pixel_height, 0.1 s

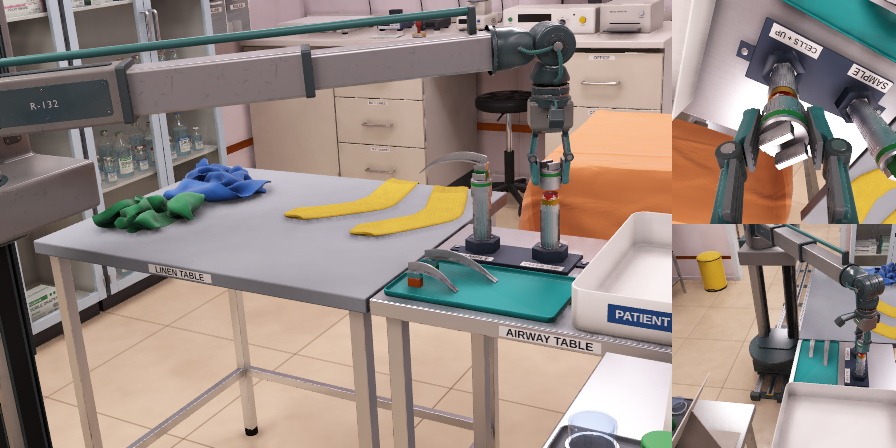R 343 444 1514, 0 100 0, -100 0 7, 36. Base. Camera 608, -2 32 95, 100 7 0

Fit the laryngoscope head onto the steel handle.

R549176160500500500490 B500500500
